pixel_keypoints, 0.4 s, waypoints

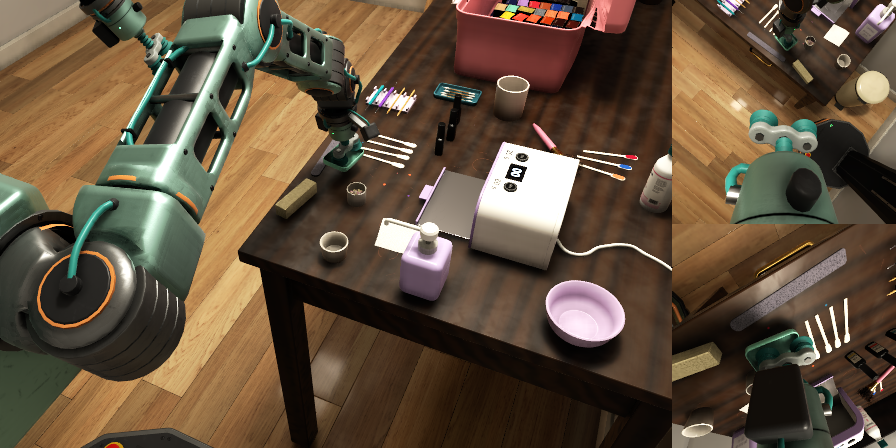R 22 -139 1161, 16 55 82, 55 -74 38, 0. L -272 -261 939, 51 53 68, 4 77 -63, 40. Camera 1506, -3 -71 -70

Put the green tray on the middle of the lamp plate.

R547339462555412462563404458 L269162500
